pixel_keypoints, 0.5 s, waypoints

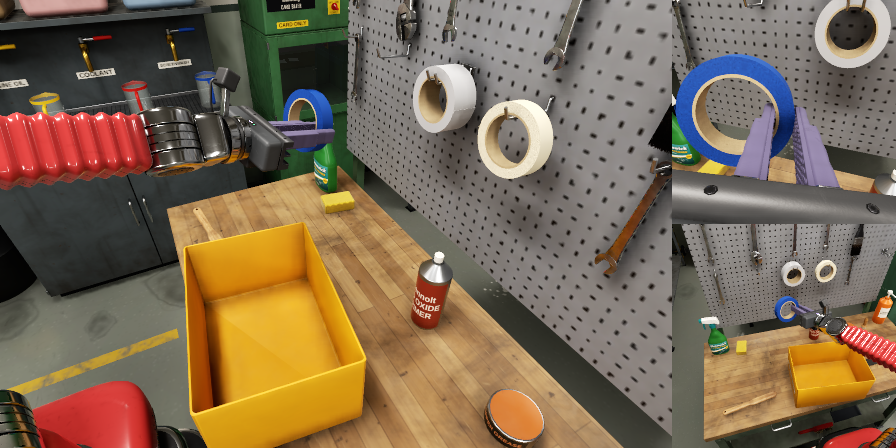R -25 -164 677, 71 -21 67, 65 57 -50, 19. Camera 687, 0 -79 -62

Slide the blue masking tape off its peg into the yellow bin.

R400458427447469462454481477
